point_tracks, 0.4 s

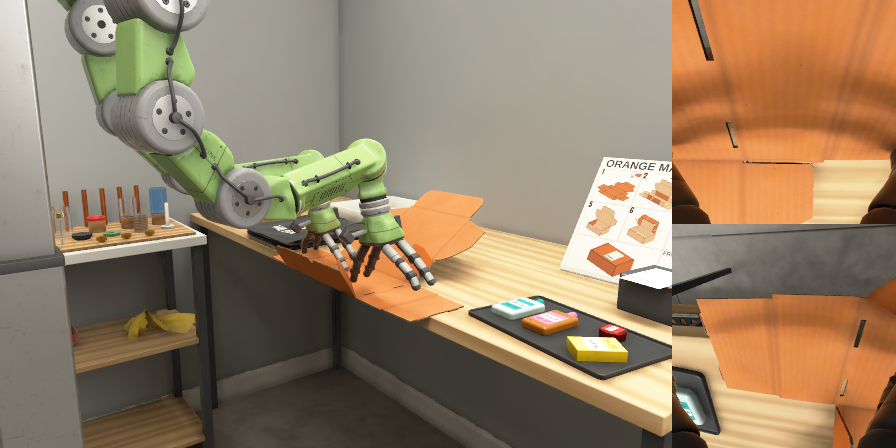R 110 125 1115, 20 97 13, -54 0 84, 126, tips 19 -101 127, 18 101 130, -18 102 129, -18 -102 129. L -14 98 1438, 19 93 30, -54 -16 83, 126, tips 19 100 127, 18 -102 129, -18 -102 129, -18 101 130. Base. Camera 1211, -1 -98 -21
0: (378.1, 227.2, 1.099)
1: (413.6, 288.4, 1.053)
2: (368.2, 281.7, 1.176)
3: (0.019, -0.101, 0.127)
4: (0.018, 0.101, 0.130)
5: (-0.018, 0.102, 0.129)
6: (-0.018, -0.102, 0.129)
10: (320.5, 217.4, 1.402)
11: (315.3, 254.7, 1.499)
12: (344.9, 267.1, 1.378)
13: (0.019, 0.100, 0.127)
14: (0.018, -0.102, 0.129)
15: (-0.018, -0.102, 0.129)
16: (-0.018, 0.101, 0.130)
base: (0.000, 0.000, 0.000)

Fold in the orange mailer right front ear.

0: (371.6, 227.1, 1.094)
1: (407.0, 288.7, 1.049)
2: (361.8, 281.8, 1.171)
3: (0.019, -0.102, 0.126)
4: (0.018, 0.103, 0.128)
5: (-0.018, 0.103, 0.128)
10: (319.2, 223.0, 1.402)
11: (313.9, 260.0, 1.499)
12: (343.7, 272.8, 1.378)
13: (0.019, 0.094, 0.132)
14: (0.018, -0.095, 0.135)
15: (-0.018, -0.103, 0.129)
16: (-0.018, 0.103, 0.129)
